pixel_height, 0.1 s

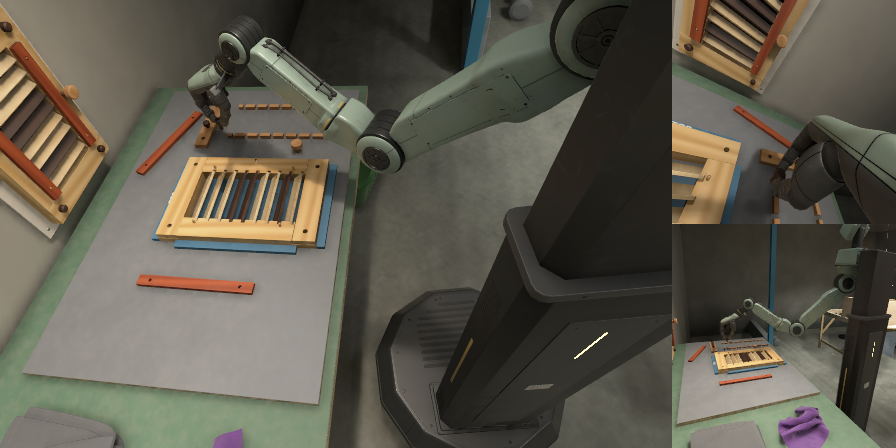R -353 626 791, -6 100 4, -87 -7 49, 3, tips 19 40 148, 21 72 150, 8 53 78, -13 50 70. Base. Camera 746, -8 81 58, 100 10 0

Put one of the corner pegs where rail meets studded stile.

R236122119499490498497t501511497i501489497m500501498r500501498
